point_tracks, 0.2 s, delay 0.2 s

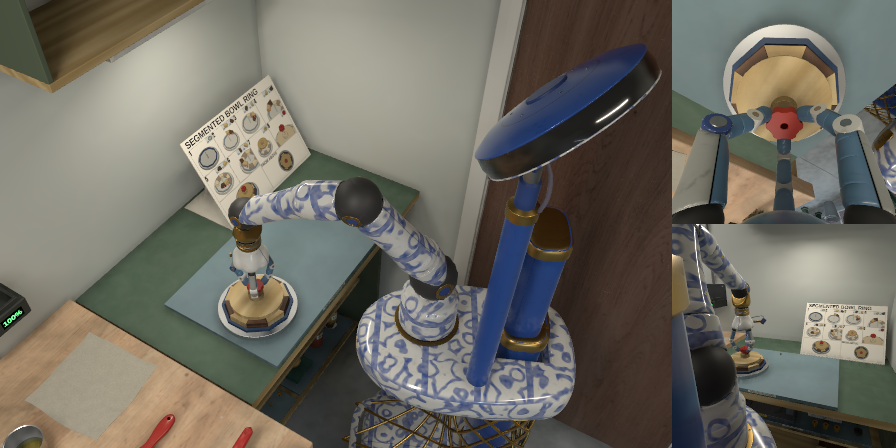R -206 154 1650, 0 71 70, 91 28 -29, 34, tips 0 -24 146, 21 13 146, -23 13 146. Base. Camera 1380, -1 -71 -70
0: (249.2, 251.4, 1.566)
1: (244.5, 280.2, 1.658)
2: (263.2, 286.8, 1.643)
3: (0.000, -0.024, 0.146)
4: (0.021, 0.013, 0.146)
5: (-0.023, 0.013, 0.146)
base: (0.000, 0.000, 0.000)

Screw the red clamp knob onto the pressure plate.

0: (249.3, 251.4, 1.566)
1: (242.6, 279.5, 1.660)
2: (265.2, 287.5, 1.641)
3: (0.000, -0.030, 0.146)
4: (0.026, 0.015, 0.147)
5: (-0.027, 0.015, 0.147)
